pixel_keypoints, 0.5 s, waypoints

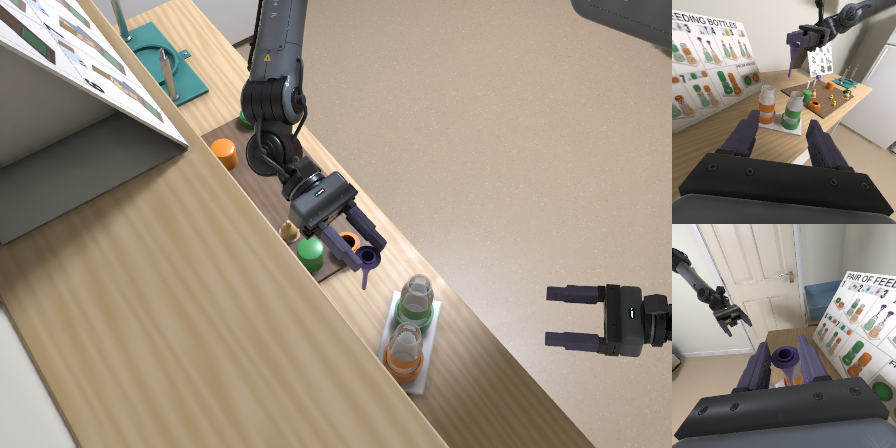R 44 41 1092, 66 72 -22, -73 56 -38, 39. L 329 139 1125, -96 -4 27, 18 -82 54, 66. Base. Camera 1197, 1 -54 -84

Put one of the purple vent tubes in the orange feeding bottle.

R483462492551532489525565490 L800644500 B500500500
